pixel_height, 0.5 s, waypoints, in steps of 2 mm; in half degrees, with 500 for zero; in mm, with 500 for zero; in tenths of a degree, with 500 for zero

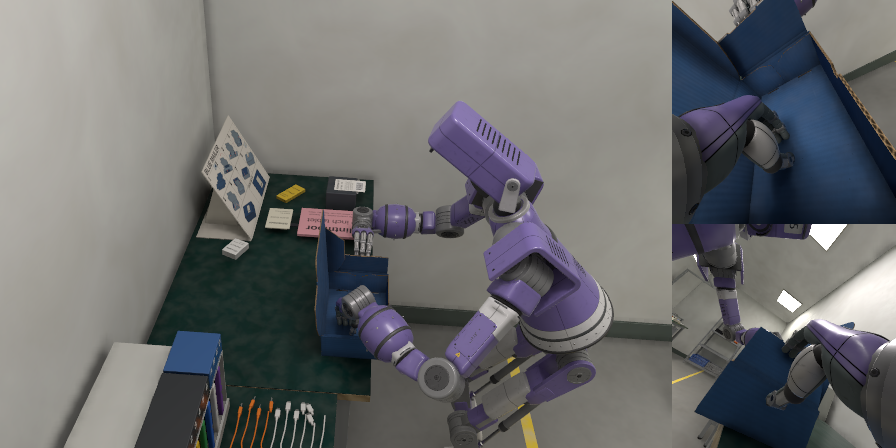R 137 1180 1475, -6 47 -88, -3 -88 -47, 72, tips 15 4 124, 21 91 125, 4 91 126, -12 90 122. L 95 1269 1278, -1 100 0, 20 0 -98, 23, tips 14 -29 123, 21 -66 124, 4 -69 125, -13 -71 122. Base. Camera 2065, 2 58 82, 100 -4 0

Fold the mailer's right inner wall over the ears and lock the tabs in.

R356271435531501497499t500500500i500499500m500499500r500500500 L350330393500500499508t500505501i500496501m500499501r500500500 B500500500
